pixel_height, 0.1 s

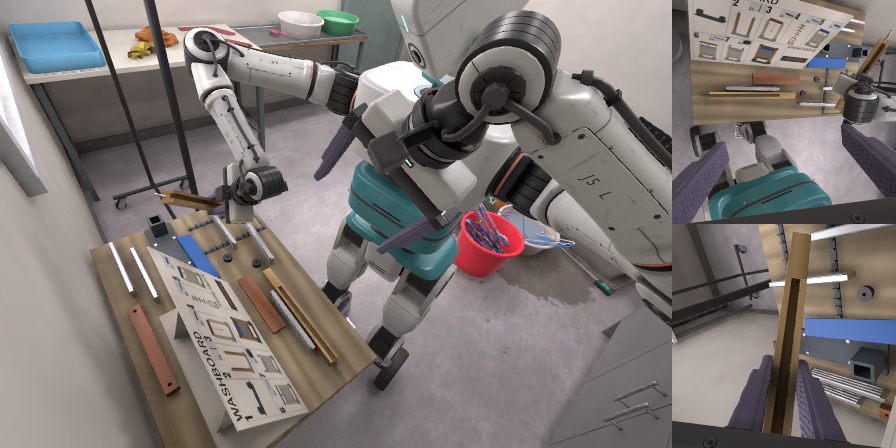R -242 589 612, -59 69 42, 17 61 -77, 25. L 68 302 336, -27 90 35, -71 -43 56, 128. Base. Camera 832, 9 71 70, 99 -13 0

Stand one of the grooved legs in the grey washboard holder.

R195194254487523517475 L354207530500500500500 B500500500
